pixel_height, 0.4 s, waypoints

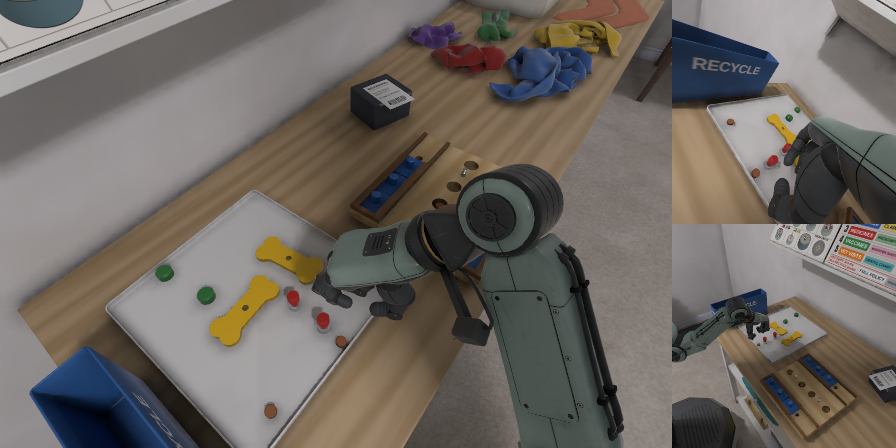R 22 470 226, 0 100 0, -96 0 29, 11, tips 22 35 129, 24 78 130, 8 52 90, -13 48 80. Base. Camera 573, -2 78 63, 100 3 0

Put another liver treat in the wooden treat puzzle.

R315343103500450500501t500500500i500500500m500500500r500500500 B500500500
